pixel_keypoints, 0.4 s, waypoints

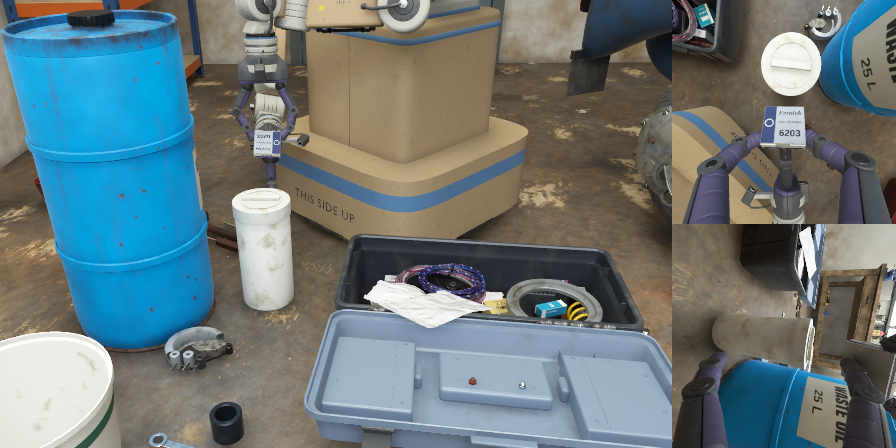R -133 -91 1201, 9 73 -67, 2 -68 -73, 126, tips 0 -75 146, 0 74 147. L -132 -173 1129, 2 93 37, -100 5 -8, 43, tips 0 29 146, 0 -30 146. Camera 684, -2 -88 -47

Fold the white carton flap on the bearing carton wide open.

R433373487436468488432389486t500500500i500500500 L426268500418364500443362499t500474491i500540483
